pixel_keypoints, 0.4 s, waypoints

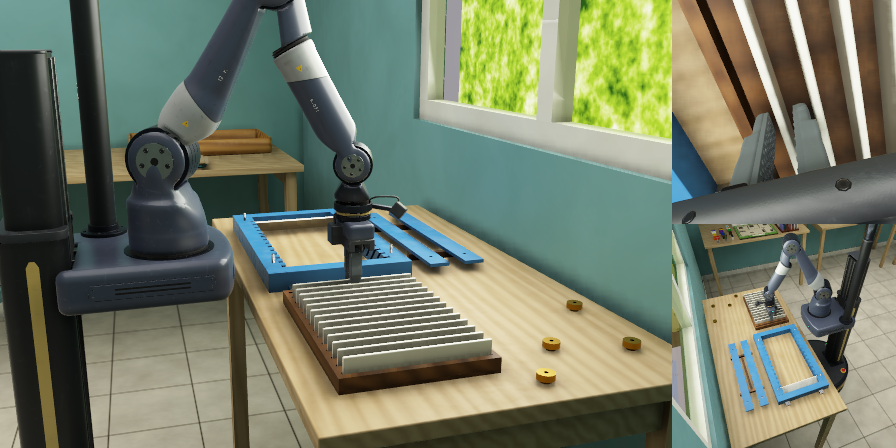R 32 107 1329, 0 97 25, 27 24 -93, 18. Base. Camera 448, 0 -97 -24

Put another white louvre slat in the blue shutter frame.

R515491499514581493518586506 B500500499
